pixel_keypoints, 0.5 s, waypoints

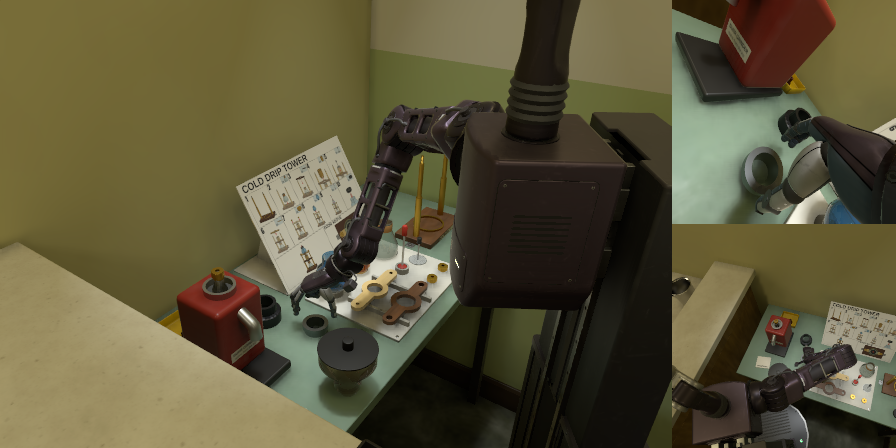R -48 200 1269, 0 87 50, -98 -9 16, 73, tips 12 -3 105, 20 82 105, 5 82 105, -8 34 55, -18 33 50. Base. Camera 860, 0 -87 -50

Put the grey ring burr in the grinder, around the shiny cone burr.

R476580508496646508460640507t500500500i500499500m500499500r500500500l500500500
